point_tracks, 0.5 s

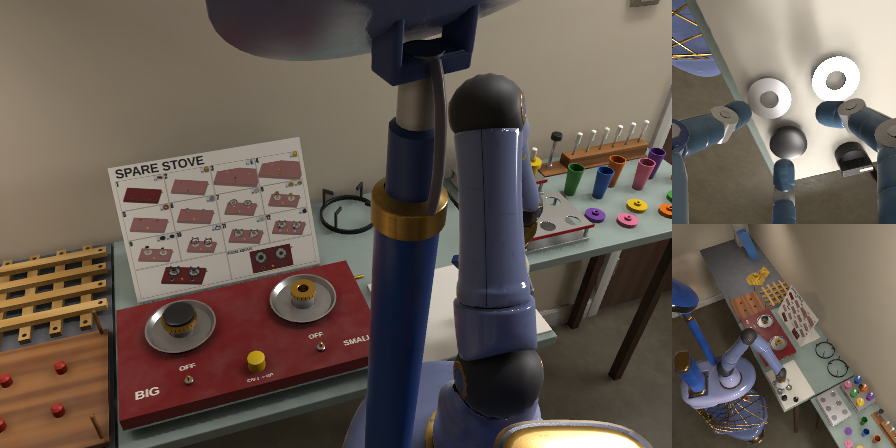R 321 163 1179, -1 78 62, 51 -53 67, 54, tips 0 -36 147, 31 17 146, -30 17 146. Base. Camera 948, -1 -78 -63
0: (505.3, 259.5, 1.104)
1: (487.8, 315.5, 1.154)
2: (500.1, 292.4, 1.204)
3: (0.000, -0.036, 0.147)
4: (0.031, 0.017, 0.146)
5: (-0.030, 0.017, 0.146)
base: (0.000, 0.000, 0.000)

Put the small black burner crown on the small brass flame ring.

0: (530.3, 261.6, 1.111)
1: (513.2, 317.5, 1.160)
2: (522.5, 293.4, 1.212)
5: (-0.030, 0.018, 0.146)
